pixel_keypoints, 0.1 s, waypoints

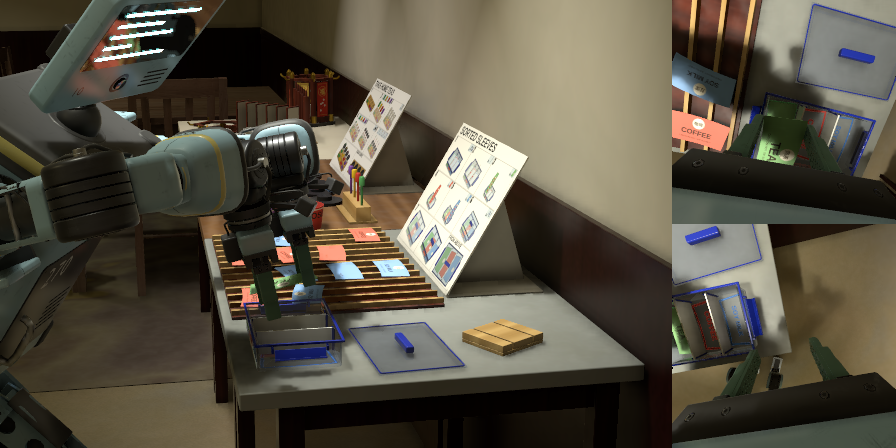R -98 115 1536, 20 94 26, 21 22 -95, 68. L -52 84 1789, 19 95 25, 19 21 -96, 57. Base. Camera 625, 0 -97 -25

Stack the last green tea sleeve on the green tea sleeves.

R414500500 L457494504475602505468585502 B500500500
